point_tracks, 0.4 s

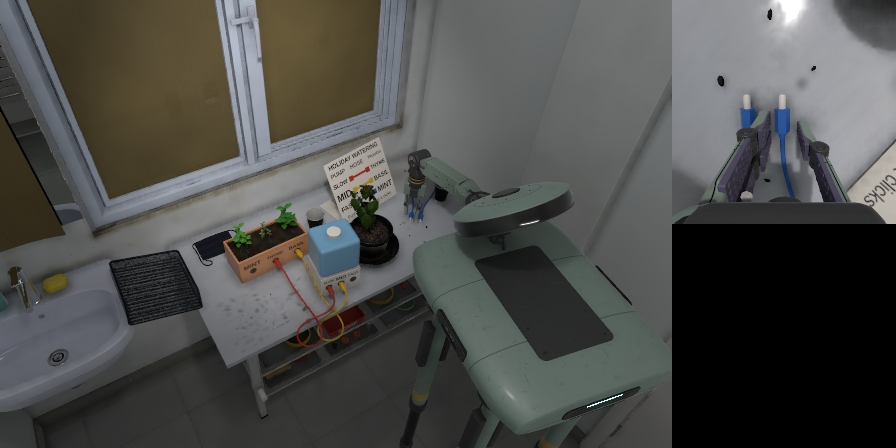R 310 -53 2044, -3 78 62, -96 -19 19, 32. Base. Camera 1404, 0 -72 -70
0: (414.4, 185.8, 1.970)
1: (417.0, 211.3, 2.039)
2: (404.4, 209.0, 2.049)
base: (0.000, 0.000, 0.000)

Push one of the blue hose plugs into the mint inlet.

0: (414.3, 186.2, 1.971)
1: (413.1, 211.0, 2.043)
2: (408.2, 210.1, 2.047)
